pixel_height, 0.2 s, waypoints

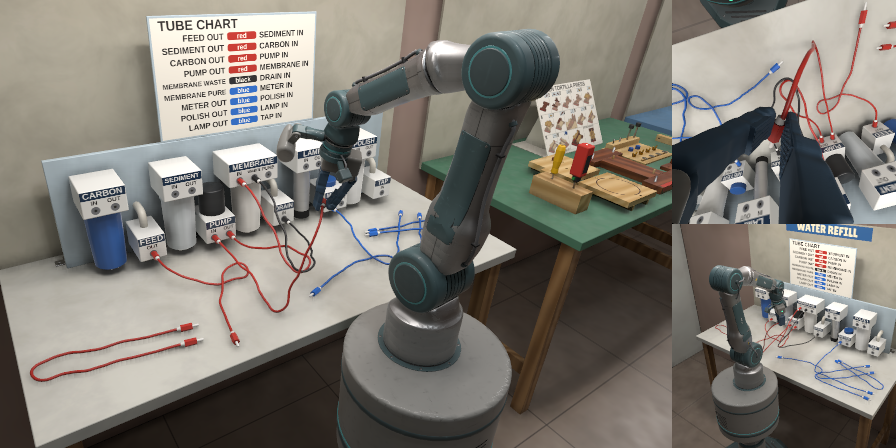R -5 543 1068, -19 97 16, -98 -18 -5, 12. Base. Camera 796, 3 49 87, 100 -6 0

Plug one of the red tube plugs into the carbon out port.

R296198277498491498497 B500500500
